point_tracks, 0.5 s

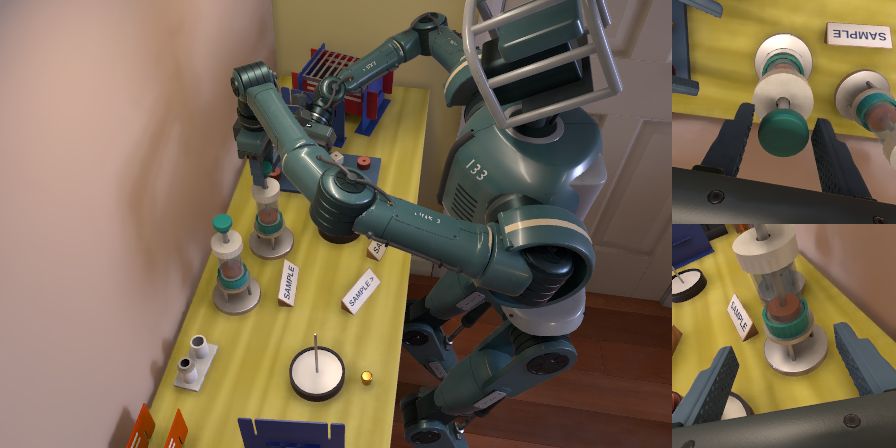R -100 -113 1371, -40 88 -24, -89 -33 31, 78. L -144 -107 1245, 0 67 74, -24 72 -65, 47. Base. Camera 1075, 0 -67 -74
0: (312.1, 124.5, 1.400)
1: (309.1, 177.8, 1.356)
2: (270.0, 164.3, 1.386)
10: (256.6, 121.1, 1.156)
11: (256.8, 180.6, 1.223)
12: (267.7, 158.1, 1.267)
base: (0.000, 0.000, 0.000)

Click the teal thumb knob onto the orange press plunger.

0: (312.1, 124.5, 1.400)
1: (309.1, 177.9, 1.356)
2: (270.0, 164.4, 1.386)
10: (255.8, 114.5, 1.144)
11: (251.8, 183.5, 1.195)
12: (270.8, 144.5, 1.271)
